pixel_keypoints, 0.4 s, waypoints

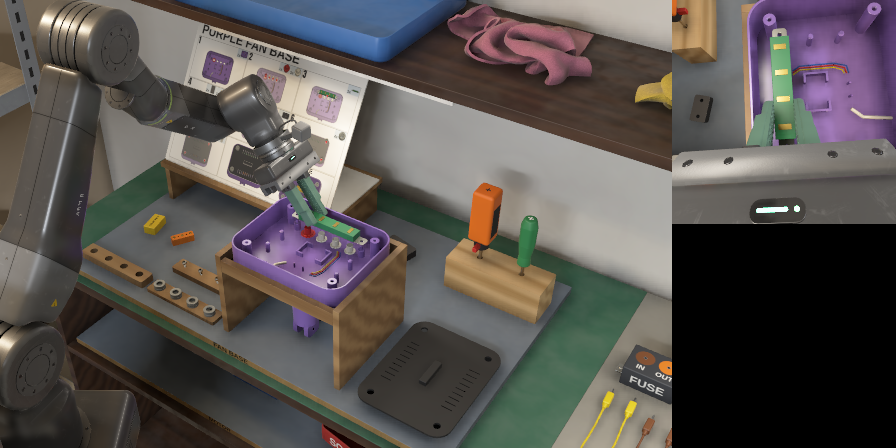R -37 -17 1511, 49 84 22, -57 51 -65, 21. Camera 1908, -1 -79 -61

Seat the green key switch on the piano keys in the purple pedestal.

R443398502482479500472493504
